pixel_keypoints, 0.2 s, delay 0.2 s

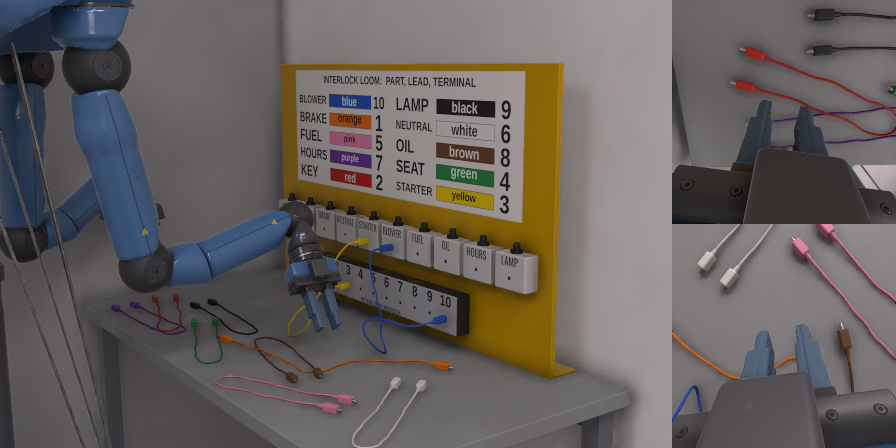R -18 187 1701, 29 88 -39, -89 10 -44, 24. L -437 71 2179, 25 93 28, 41 16 -90, 24. Base. Camera 596, -2 -98 -18

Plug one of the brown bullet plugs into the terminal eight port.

R473599505492684498469687504 L305473500
